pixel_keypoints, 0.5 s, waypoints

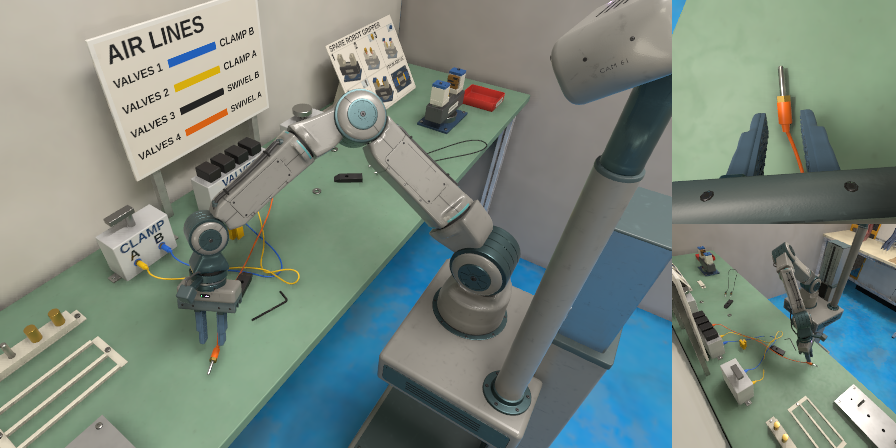R -245 225 889, -4 94 35, -99 -7 7, 26. Base. Camera 810, 0 -75 -66

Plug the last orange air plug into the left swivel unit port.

R375610522390688521367685521 B500500500
